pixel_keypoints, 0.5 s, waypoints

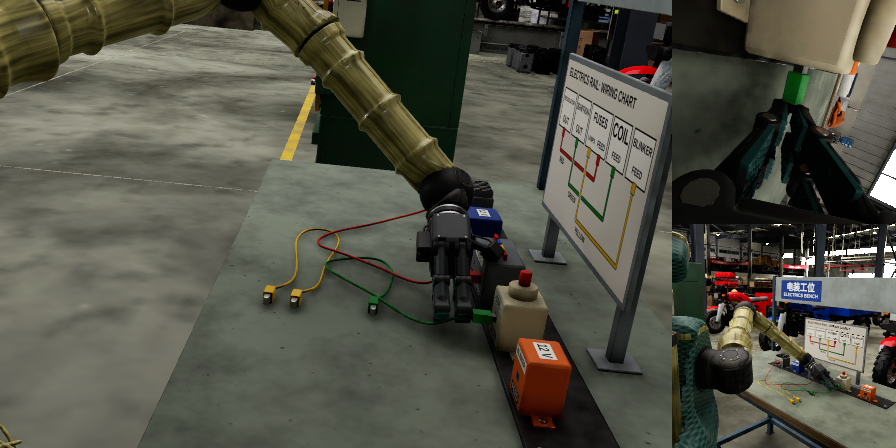R 161 115 1077, -7 72 -70, -2 -70 -72, 7. Camera 477, 9 -94 -32

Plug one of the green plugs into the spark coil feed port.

R619525496622629498624617502
